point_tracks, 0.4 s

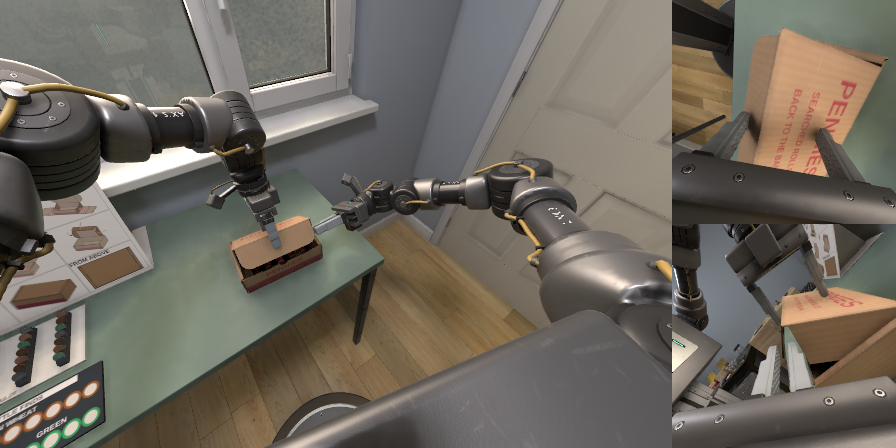R -45 13 614, -84 44 -33, -42 -12 90, 12. L -162 25 600, 14 82 55, -50 -42 76, 84. Base. Camera 1387, 0 -67 -74
0: (355.6, 208.2, 0.654)
1: (319.6, 228.8, 0.600)
2: (315.2, 227.1, 0.628)
10: (253.3, 189.6, 0.533)
11: (263.5, 224.3, 0.639)
12: (276.0, 243.3, 0.560)
base: (0.000, 0.000, 0.000)

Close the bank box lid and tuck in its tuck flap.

0: (357.5, 211.2, 0.663)
1: (322.4, 235.9, 0.625)
2: (319.1, 233.4, 0.654)
10: (253.4, 190.0, 0.536)
11: (263.8, 225.0, 0.639)
12: (275.5, 242.9, 0.565)
